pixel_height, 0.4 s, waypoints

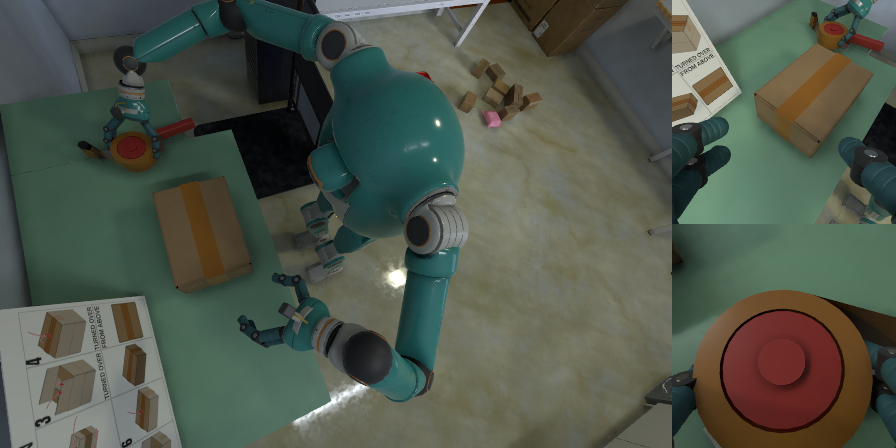R -412 893 511, -10 76 -64, -99 -2 14, 99, tips 0 -60 146, 12 57 146, -12 57 147. L -8 627 62, -67 63 39, 50 0 86, 79, tips 0 49 146, 12 -48 147, -12 -47 147. Base. Camera 931, 19 92 33, 98 -21 0

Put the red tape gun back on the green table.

R133148038501500498507t500495500i500504500m500504500 L263300304500500500501t500500500m500500500 B500500500
